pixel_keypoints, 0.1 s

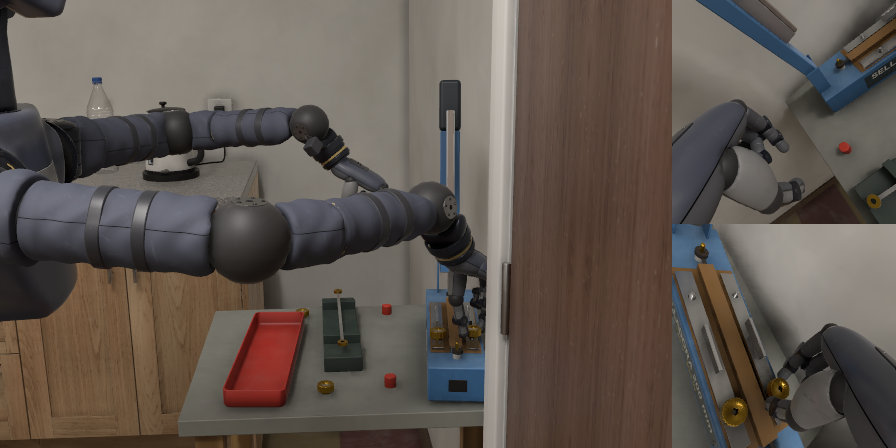R 205 153 1201, 0 98 22, 83 -12 55, 10, tips 15 30 125, 15 64 125, 6 45 63, -10 43 56, -22 42 51. L 58 8 1504, 3 97 24, -99 0 11, 19, tips 15 -23 125, 15 -70 126, 6 -43 74, -10 -41 66, -22 -39 59. Base. Camera 525, -2 -97 -24

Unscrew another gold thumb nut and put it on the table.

R638537501626655500643649502t500497500i500504500m500500500r499500501l500500500 L529411500519505500542505500t500500500i500500500m500500500r500500499l501500500 B500500500
